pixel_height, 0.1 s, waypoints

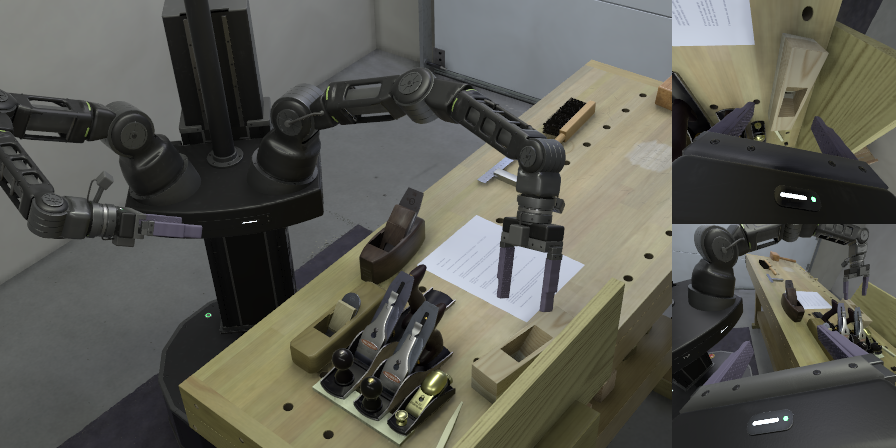R -387 1135 1422, 84 43 32, 50 -41 -76, 110. L 252 1221 1258, -16 84 -52, 59 -34 -73, 98. Camera 1349, -5 63 78, 100 8 0

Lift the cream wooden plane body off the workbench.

R184226215500500500500 L529314099502500496500
